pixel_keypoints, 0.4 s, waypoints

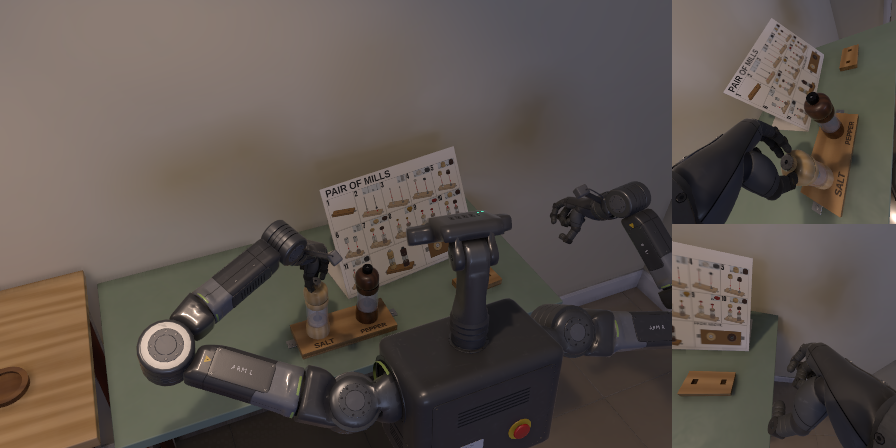R 556 20 1527, -37 74 56, -6 -62 78, 29, tips 16 17 107, 16 77 107, 6 43 74, -10 40 66, -21 40 59. L -48 130 1382, 2 78 63, -36 59 -72, 29, tips 15 -25 125, 24 -69 125, 6 -69 125, -10 -41 65, -21 -40 58. Base. Camera 1164, -2 -78 -63

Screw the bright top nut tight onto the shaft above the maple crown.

R745456500t500500500i500500500m500500499r500500500l500500500 L476522501484593499473571502t500500500i500500500m500500500r500500501l500500500 B500500500
